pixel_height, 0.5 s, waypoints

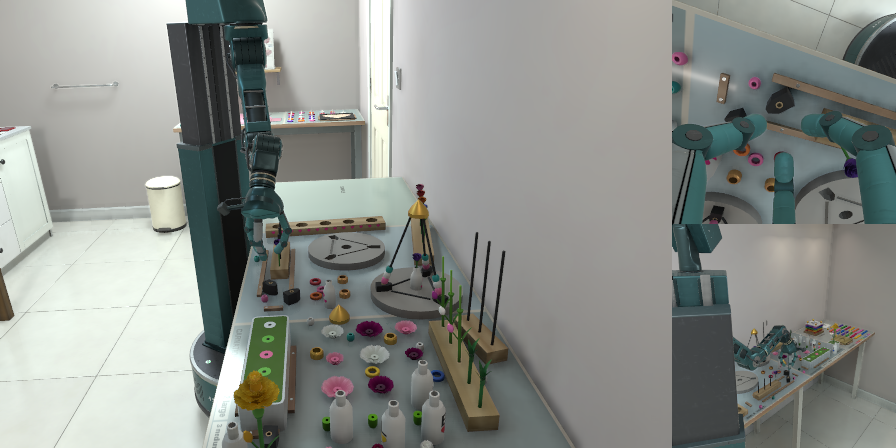R -183 505 1133, 0 100 1, 15 0 99, 36, tips 0 -26 153, 23 13 152, -23 13 152. Base. Camera 620, -1 36 93, 100 3 0

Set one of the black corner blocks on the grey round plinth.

R267281026500504501501t500500500i500500500m500500500
